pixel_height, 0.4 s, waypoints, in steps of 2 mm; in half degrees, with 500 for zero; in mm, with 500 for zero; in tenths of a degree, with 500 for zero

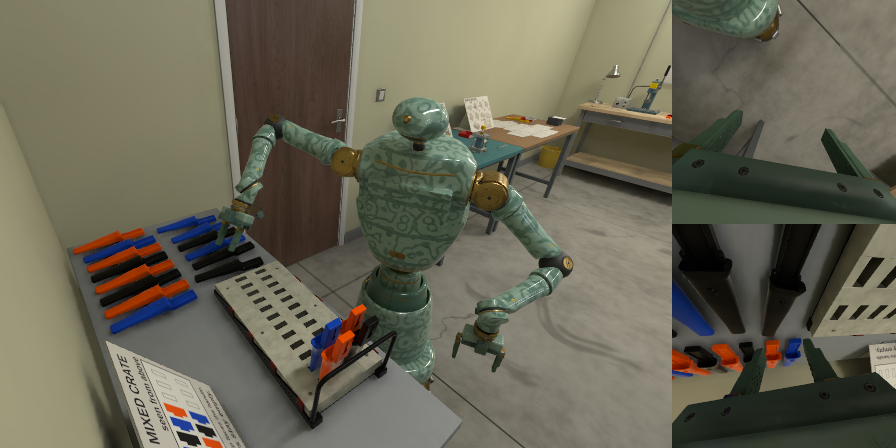R -333 641 951, -32 81 -49, 84 0 -55, 52. L 491 887 725, 0 100 0, 92 0 -40, 110. Base. Camera 1515, 3 49 87, 100 -6 0

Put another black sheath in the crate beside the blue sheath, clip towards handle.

R225244437500500500500 L473360314 B510540388
